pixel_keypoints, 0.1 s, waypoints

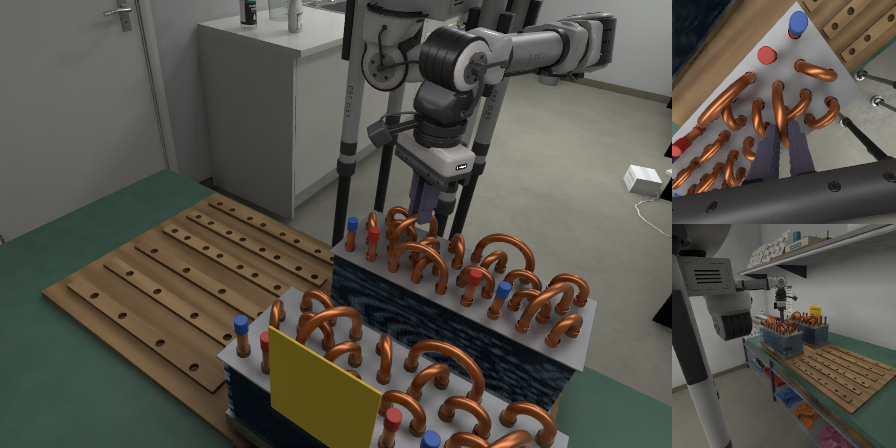R 127 -18 652, -6 80 59, -46 -55 70, 11. Base. Camera 596, 7 -80 -59

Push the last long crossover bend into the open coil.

R600364492588480499579469487 B500500500
